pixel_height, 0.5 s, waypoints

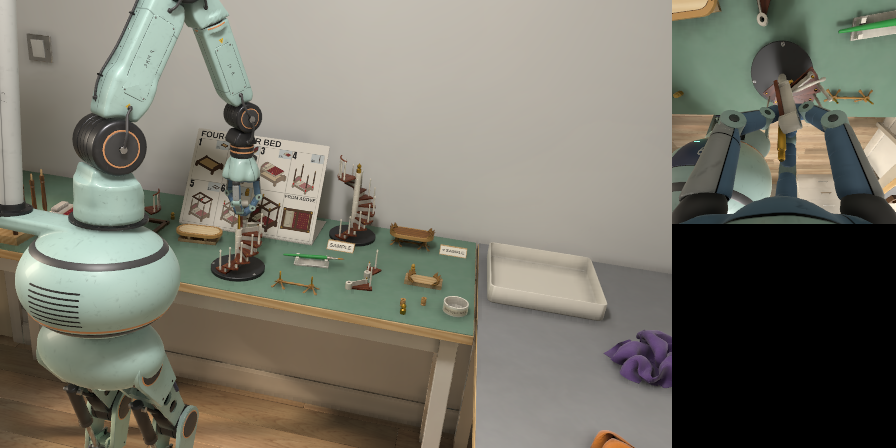R -195 628 1522, 1 100 -2, 76 -2 -65, 3, tips 0 -9 144, 10 5 145, 0 8 142. Base. Camera 795, 3 39 92, 100 -8 0

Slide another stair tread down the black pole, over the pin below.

R238215153500500500497t500509495i489495494m501487496 B500500500
